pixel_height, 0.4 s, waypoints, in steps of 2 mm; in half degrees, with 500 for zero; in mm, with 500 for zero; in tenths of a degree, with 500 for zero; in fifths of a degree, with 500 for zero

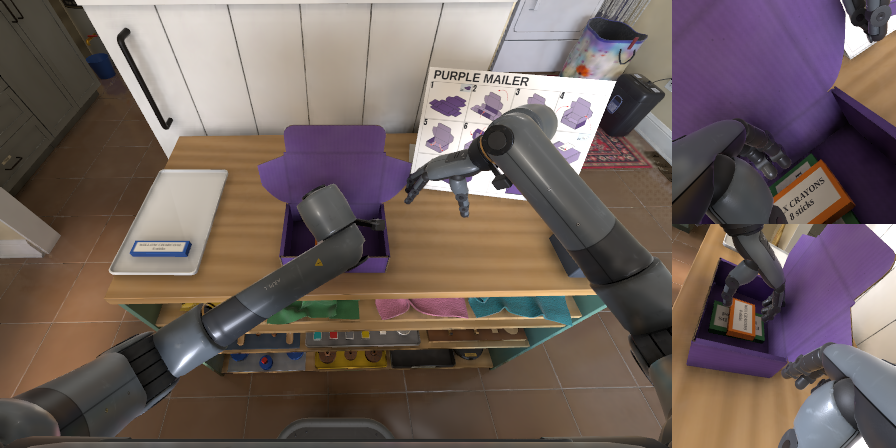R 216 497 434, 8 99 -8, -87 11 49, 96, tips 17 -13 122, 29 106 123, 6 107 124, -18 107 121. L -1 562 411, 0 100 0, 1 0 -100, 62, tips 17 -8 124, 27 -86 125, 6 -86 124, -16 -86 121. Base. Head 0 53. Camera 1464, 0 80 61, 100 0 0

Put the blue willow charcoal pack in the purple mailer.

R436202484500500500500t500500500i500500500m500500500r501500500 L309218476500500500501t500500500i500499500m500500500r500500500 B500500500
